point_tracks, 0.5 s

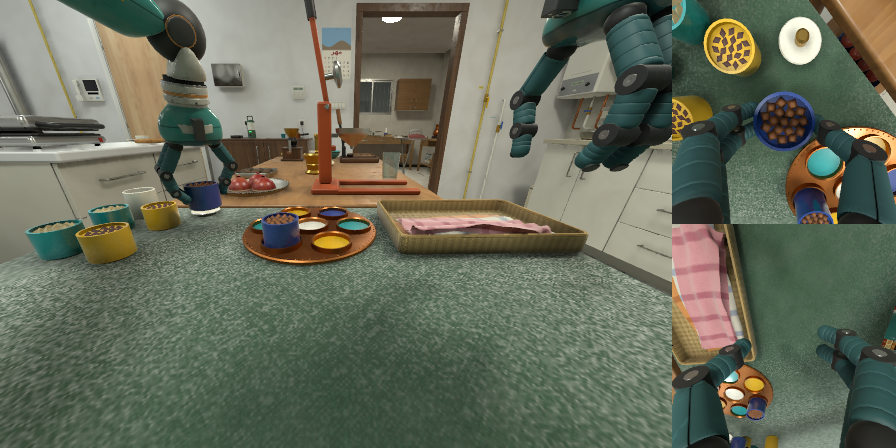R 217 -76 222, 0 93 38, 1 38 -93, 71, tips 0 -45 145, 12 44 146, -12 44 147. L -253 -64 431, -15 84 52, 73 -27 63, 50, tips 0 35 145, 12 -33 147, -12 -32 146. Base. Head 0 22. Camera 181, 0 -93 -38
0: (612.5, -16.9, 0.176)
1: (520.3, 143.1, 0.264)
2: (608.4, 149.2, 0.179)
3: (0.000, -0.045, 0.145)
4: (0.012, 0.044, 0.146)
5: (-0.012, 0.044, 0.147)
10: (190.4, 121.8, 0.368)
11: (221.3, 186.4, 0.453)
12: (180.8, 192.8, 0.408)
13: (0.000, 0.035, 0.145)
14: (0.012, -0.033, 0.147)
15: (-0.012, -0.032, 0.146)
base: (0.000, 0.000, 0.000)
head: (-0.002, 0.385)

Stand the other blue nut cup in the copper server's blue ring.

0: (612.7, -16.9, 0.176)
1: (520.3, 143.2, 0.264)
2: (608.9, 149.3, 0.179)
10: (225.7, 108.9, 0.371)
11: (249.9, 176.3, 0.449)
12: (219.6, 179.2, 0.423)
13: (0.000, 0.024, 0.143)
14: (0.012, -0.023, 0.145)
15: (-0.012, -0.024, 0.146)
head: (0.000, 0.383)
